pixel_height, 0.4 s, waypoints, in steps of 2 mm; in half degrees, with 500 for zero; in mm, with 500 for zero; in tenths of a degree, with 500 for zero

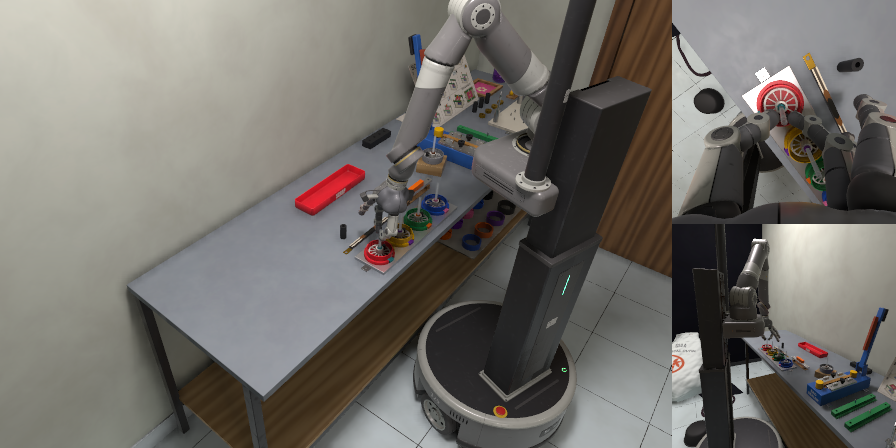R 138 1038 1265, -19 98 2, -27 -7 96, 11, tips 0 -19 176, 30 99 175, 0 16 178, -30 97 176. Base. Camera 1949, 0 62 78, 100 0 0

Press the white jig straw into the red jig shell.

R381227461500500500549t500476500i500524485m500525500r500525483 B500500500
